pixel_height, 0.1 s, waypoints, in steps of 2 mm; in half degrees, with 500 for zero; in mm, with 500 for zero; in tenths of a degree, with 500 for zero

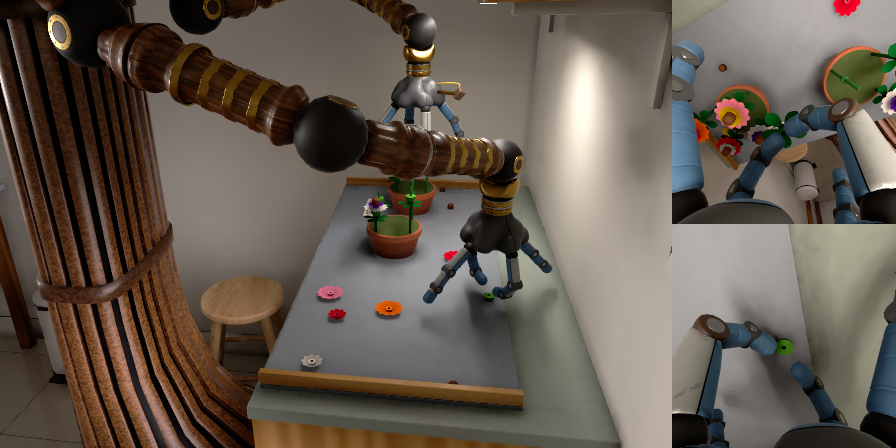R 300 636 1063, 0 100 0, 38 0 -93, 31, tips 0 -25 162, 146 0 158, 0 26 163, -146 0 157. L 193 438 1453, 0 100 1, 20 1 -98, 8, tips 0 14 162, 121 0 174, 0 -13 162, -121 0 174. Base. Camera 1511, -1 41 91, 100 3 0

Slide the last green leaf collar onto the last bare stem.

R489288438500500500499t500500500i500500500m500500500r500500500 L415153534499500500492t500497498i500500500m500504497r500500500 B500500500
